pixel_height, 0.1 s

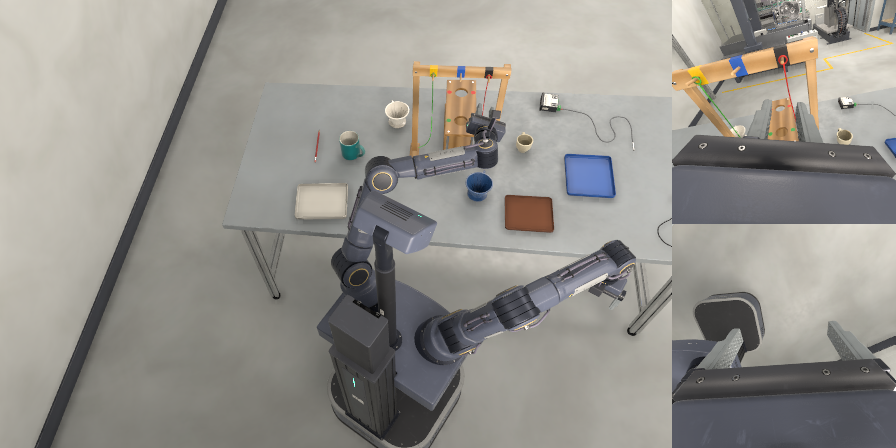R 589 1556 705, 0 100 0, 81 0 -59, 110. L 343 1368 1277, 15 20 97, 93 29 -21, 30. Base. Camera 1802, -8 84 54, 100 10 0

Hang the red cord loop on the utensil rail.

R591293246 L484112433499500500500 B500500500
